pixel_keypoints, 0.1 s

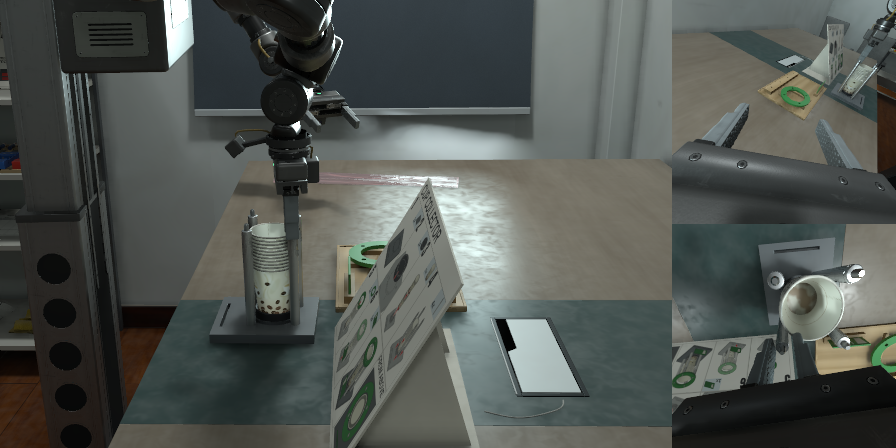R -71 7 1323, 1 94 33, -11 -32 94, 24. L 1 -228 1913, 43 57 -70, -89 14 -44, 88. Base. Camera 625, -1 -94 -33

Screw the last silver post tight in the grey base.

R453396499461513499450498500 L478315500 B500500500
